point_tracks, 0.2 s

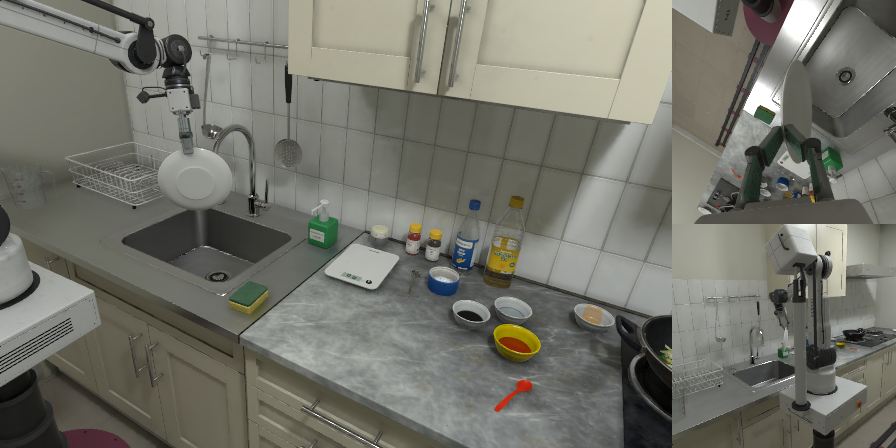R -394 -196 1164, 9 97 22, -21 -20 96, 4. Base. Camera 1571, 6 -90 -44
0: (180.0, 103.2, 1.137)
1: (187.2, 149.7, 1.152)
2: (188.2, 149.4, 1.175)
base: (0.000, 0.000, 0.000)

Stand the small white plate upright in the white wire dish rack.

0: (157.5, 95.0, 1.177)
1: (167.7, 139.7, 1.197)
2: (168.1, 139.6, 1.216)
